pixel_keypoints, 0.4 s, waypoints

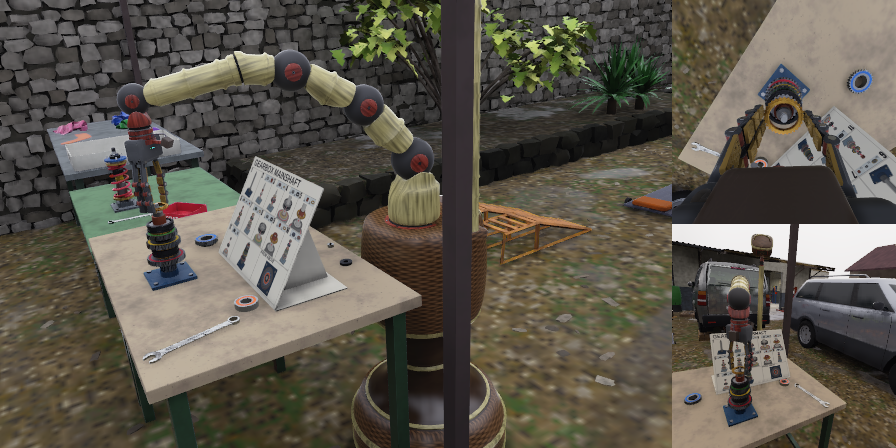R -498 -62 1531, 9 93 35, 32 -36 88, 63. Base. Camera 670, -7 -93 -35

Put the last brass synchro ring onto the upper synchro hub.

R314422509314491511331478506 B500500500
